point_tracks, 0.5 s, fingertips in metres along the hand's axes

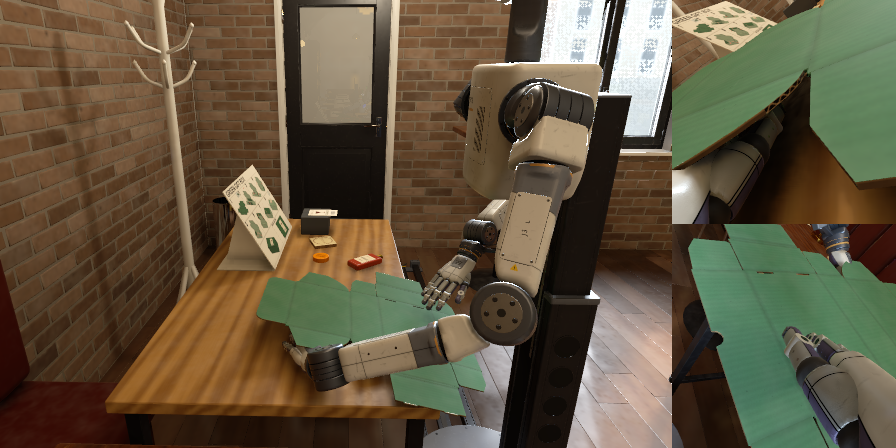R 326 227 1219, -9 97 24, -73 10 -67, 30, tips 56 104 74, 27 144 97, 4 153 102, -17 145 97, -39 121 88. L -50 345 1006, -11 77 63, 29 63 -72, 29, tips 55 -104 75, 27 -143 97, 5 -153 102, -17 -145 97, -39 -121 88. Base. Camera 1413, 0 -95 -33
0: (459.5, 264.1, 1.190)
1: (457.5, 302.9, 1.236)
2: (447.7, 307.0, 1.202)
3 thumb: (0.056, 0.104, 0.074)
4 index: (0.027, 0.144, 0.097)
5 middle: (0.004, 0.153, 0.102)
6 ring: (-0.017, 0.145, 0.097)
7 little: (-0.039, 0.121, 0.088)
10: (317.8, 342.1, 0.931)
11: (315.9, 383.4, 0.988)
12: (310.5, 364.5, 1.024)
13 thumb: (0.055, -0.104, 0.075)
14 index: (0.027, -0.143, 0.097)
15 middle: (0.005, -0.153, 0.102)
16 ring: (-0.017, -0.145, 0.097)
17 little: (-0.039, -0.121, 0.088)
base: (0.000, 0.000, 0.000)

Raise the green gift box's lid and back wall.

0: (435.9, 281.2, 1.152)
1: (433.7, 321.6, 1.194)
2: (419.9, 323.7, 1.168)
4 index: (0.027, 0.143, 0.097)
5 middle: (0.005, 0.153, 0.102)
6 ring: (-0.018, 0.145, 0.098)
7 little: (-0.040, 0.123, 0.085)
10: (317.6, 342.1, 0.931)
11: (315.8, 383.4, 0.988)
12: (310.4, 364.5, 1.024)
13 thumb: (0.056, -0.104, 0.075)
14 index: (0.027, -0.144, 0.096)
17 little: (-0.040, -0.123, 0.085)
